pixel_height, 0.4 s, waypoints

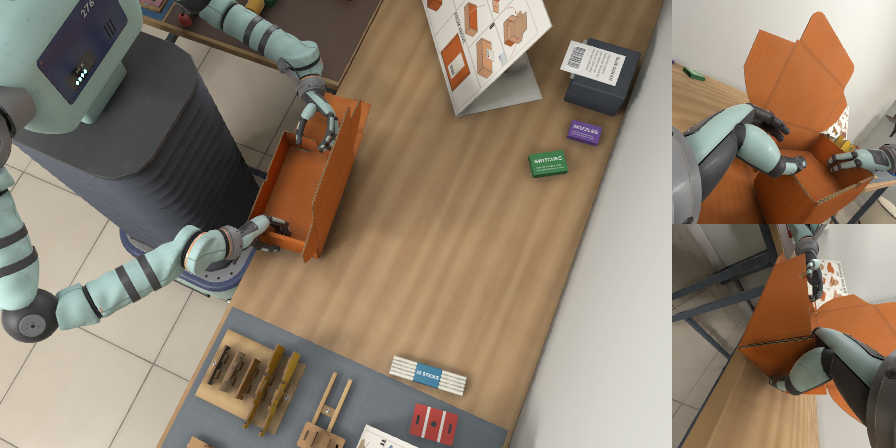R -231 1192 396, 46 87 -16, 58 -17 80, 11, tips 11 27 104, 17 48 103, 3 53 105. L -159 1138 593, -38 17 -91, -90 15 40, 38, tips 16 -15 104, 18 -67 105, 4 -65 105. Base. Camera 1212, -9 94 34, 100 9 0

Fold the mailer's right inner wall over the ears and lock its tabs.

R273232066506496516521t501487500i500515501m500514500 L308133093508495490511t497505500i500497500m499495500 B500501500
